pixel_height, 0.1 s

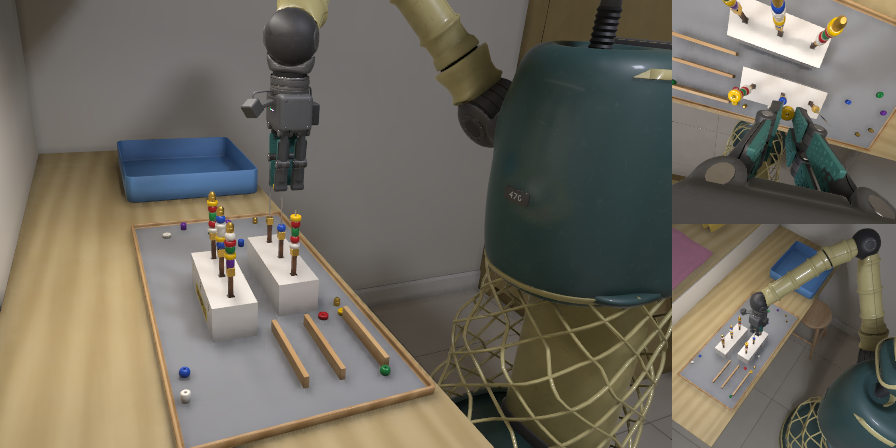R -68 284 890, -1 100 0, -40 -1 92, 17. Camera 499, 2 38 93, 100 -6 0

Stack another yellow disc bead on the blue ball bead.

R289181209500500499484
